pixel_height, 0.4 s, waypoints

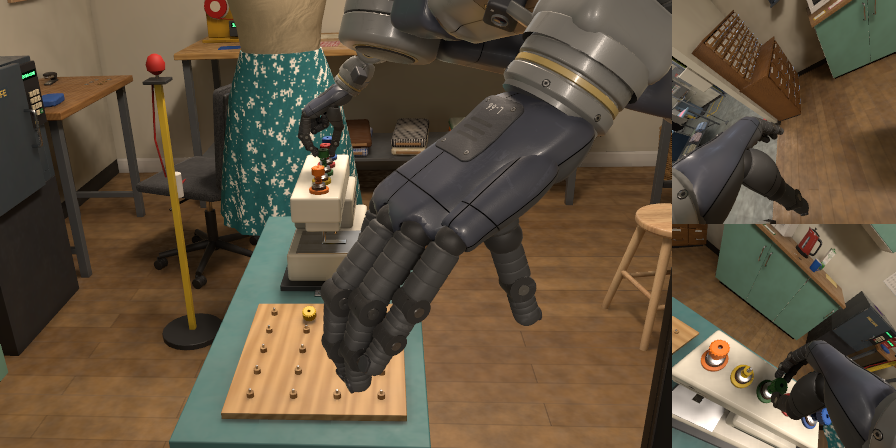R -45 406 1367, 0 100 0, -100 0 8, 19, tips 15 28 124, 24 60 125, 7 62 125, -10 43 56, -22 42 51. L 52 210 337, 0 100 0, 95 0 31, 96, tips 15 12 123, 21 -106 124, 4 -106 125, -13 -107 122, -28 -104 102. Base. Camera 661, -2 39 92, 100 4 0

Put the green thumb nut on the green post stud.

R321149255500500500506t500497500i500504500m500504500r500500500l501499501 L437325451500500500500 B500500500
